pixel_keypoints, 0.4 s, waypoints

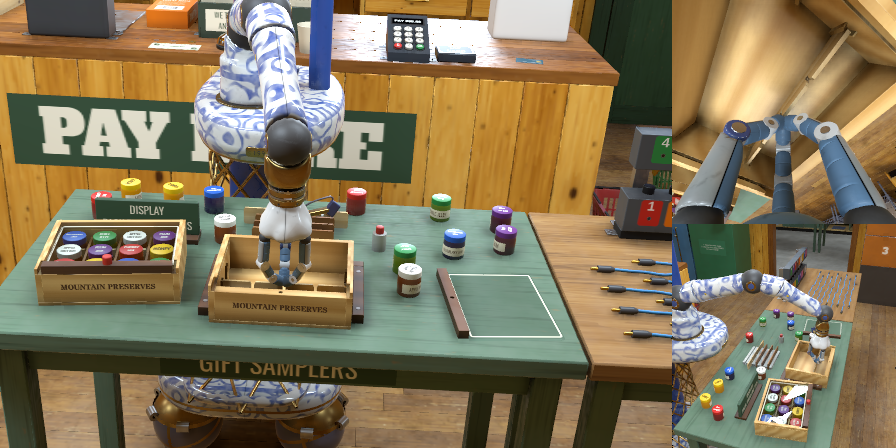R -89 93 1438, -6 88 47, 2 47 -88, 0, tips 0 -6 144, 4 3 145, -6 2 144. Base. Camera 760, 4 -90 -43

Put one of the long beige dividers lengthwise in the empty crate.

R449495504448579509447596498t500488502i512506502m490507503 B500500500
